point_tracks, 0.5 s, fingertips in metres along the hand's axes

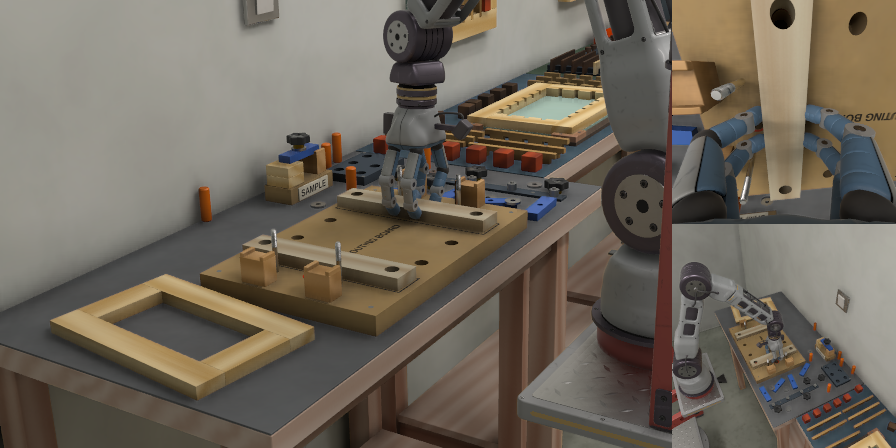R 118 -30 1581, 0 96 27, -55 22 -80, 40, tips 18 -28 146, 18 28 146, -18 28 145, -18 -28 145. Base. Camera 531, -5 -94 -34
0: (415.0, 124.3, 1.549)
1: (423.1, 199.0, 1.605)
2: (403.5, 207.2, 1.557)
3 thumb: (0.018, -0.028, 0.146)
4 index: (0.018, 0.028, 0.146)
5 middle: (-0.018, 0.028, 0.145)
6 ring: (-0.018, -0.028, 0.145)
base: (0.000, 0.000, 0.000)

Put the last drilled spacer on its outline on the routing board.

0: (415.1, 124.6, 1.549)
1: (423.4, 199.2, 1.606)
2: (403.1, 207.7, 1.556)
3 thumb: (0.018, -0.029, 0.146)
4 index: (0.018, 0.030, 0.146)
5 middle: (-0.018, 0.029, 0.146)
6 ring: (-0.018, -0.029, 0.145)
